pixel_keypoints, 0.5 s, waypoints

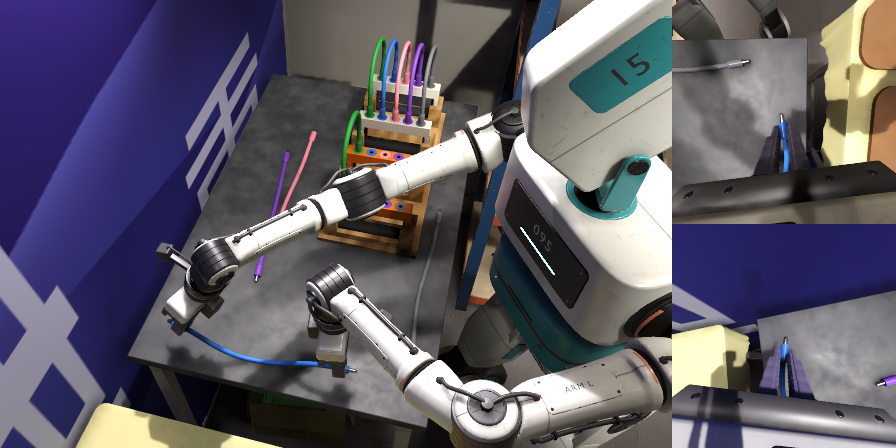R -301 196 1201, -40 52 76, 53 -55 65, 13. L 7 268 1155, 6 65 76, -12 76 -64, 13. Base. Camera 1120, 0 -64 -77

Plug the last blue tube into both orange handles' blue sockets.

R350528453329590447338588440 L486650448466706451466691445 B500500500
